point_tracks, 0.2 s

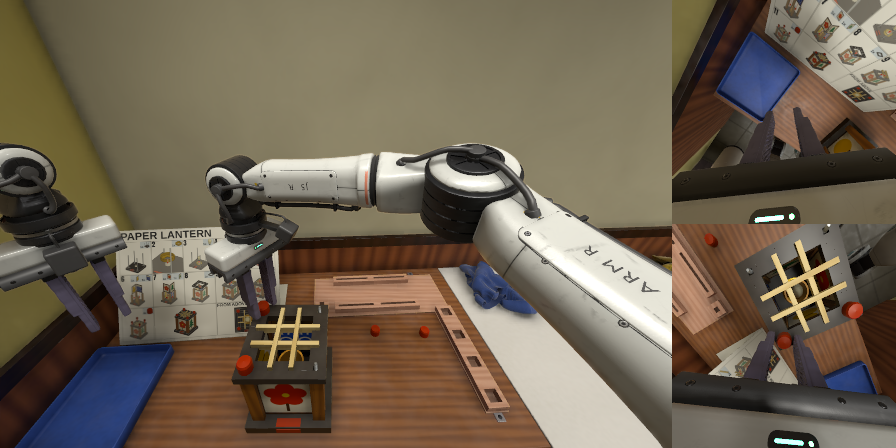R -146 160 483, 0 87 50, -56 42 -72, 31. L -396 158 423, 0 87 50, 66 -38 66, 32. Base. Camera 1375, 0 -87 -50
0: (251.2, 255.3, 0.423)
1: (271.3, 295.4, 0.501)
2: (251.3, 312.3, 0.464)
10: (70.0, 259.0, 0.363)
11: (125.7, 304.8, 0.440)
12: (87.6, 323.5, 0.406)
base: (0.000, 0.000, 0.000)

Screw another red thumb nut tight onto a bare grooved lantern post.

0: (250.9, 255.6, 0.423)
1: (266.1, 294.1, 0.505)
2: (256.5, 314.3, 0.461)
10: (70.1, 259.3, 0.363)
11: (125.7, 305.2, 0.440)
12: (87.9, 323.7, 0.406)
